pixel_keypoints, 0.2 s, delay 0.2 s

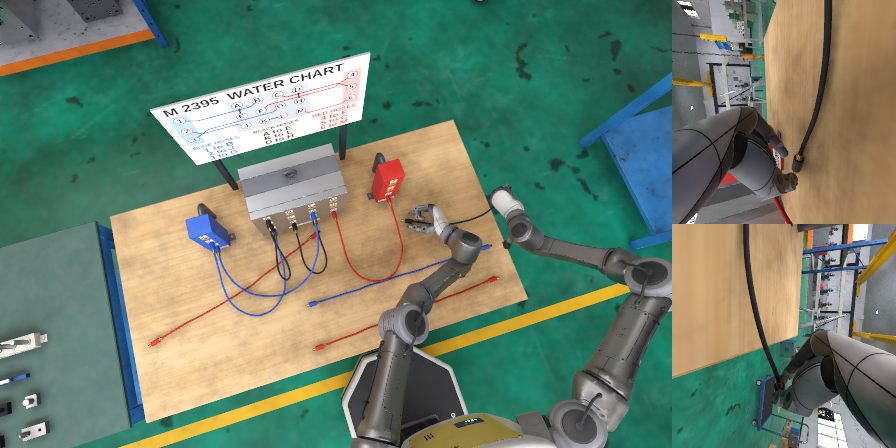R 592 -107 1378, 52 -39 76, -73 -66 16, 2, tips 16 38 135, 17 63 136, 7 48 68, -11 47 60. L 262 -14 1367, -77 8 64, -11 96 -25, 14, tips 15 -29 134, 16 -72 135, 6 -46 80, -11 -44 71. Base. Camera 1350, 1 -24 -97

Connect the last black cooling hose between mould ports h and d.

R661471500669455501666451499t507524491i504478491m500500500r500500500 L606490513573498514574489512t500496501i500507500m500500500r500500500
